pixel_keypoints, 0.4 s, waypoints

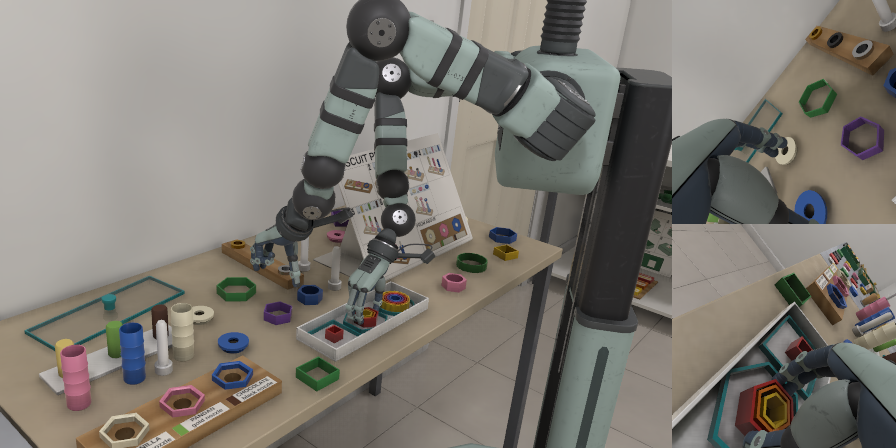R 61 181 1312, -5 93 36, -67 23 -70, 42, tips 13 10 105, 20 65 106, 6 65 105, -8 36 47. L -107 89 1189, -4 92 38, 74 29 -61, 81, tips 12 9 104, 20 -87 105, 5 -88 105, -8 -34 55. Base. Camera 681, 5 -93 -38

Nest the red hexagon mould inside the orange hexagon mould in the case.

R533551500541622503517640497t500494500i500507500m500507500r500500502 L442480500460585500423558500t500500500i500498500m500500500r500500500 B500500500
